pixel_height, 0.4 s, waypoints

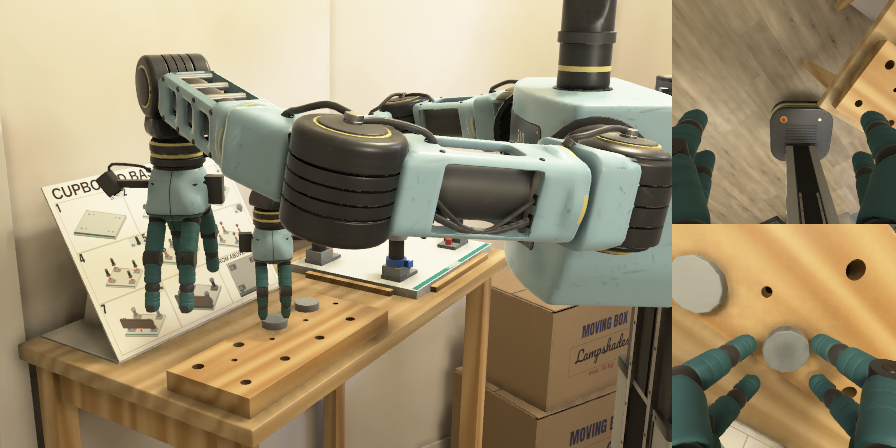R -101 474 1210, 0 100 0, 12 0 -99, 40, tips 19 -28 131, 19 28 131, -19 29 131, -19 -28 131. L -173 304 851, 0 100 0, 6 0 100, 112, tips 19 66 131, 19 -66 131, -19 -66 131, -19 66 131. Base. Camera 512, 0 27 96, 100 0 0

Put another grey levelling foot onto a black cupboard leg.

R274315016500499501501t500499500i500501500m500500500r500500500 L183279207 B500500500
